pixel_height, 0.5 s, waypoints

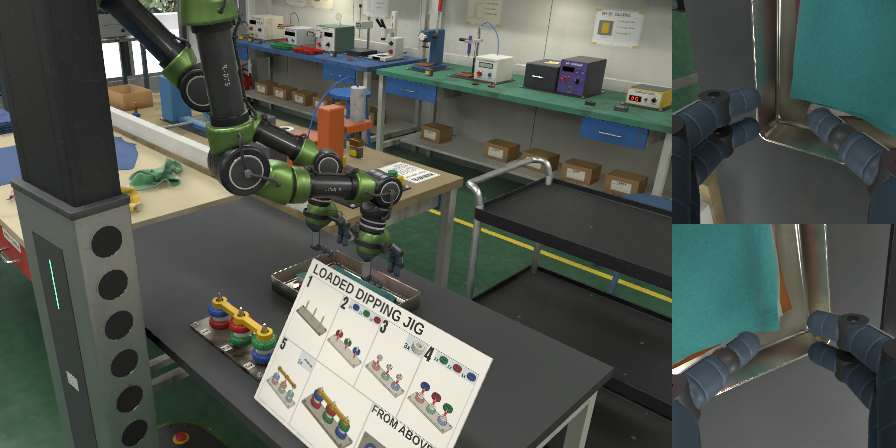R 133 718 1313, 33 91 26, 72 -42 56, 32, tips 0 -25 146, 12 24 146, -12 24 147. L 10 718 1474, 33 91 26, -71 42 -56, 32, tips 0 25 146, 12 -24 146, -12 -23 147. Base. Camera 814, 1 41 91, 100 -2 0

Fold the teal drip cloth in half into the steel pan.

R377253150503498497584t500457500i500545501m500547501 L323224150503498496584t500544500i500455501m500453501 B500500500
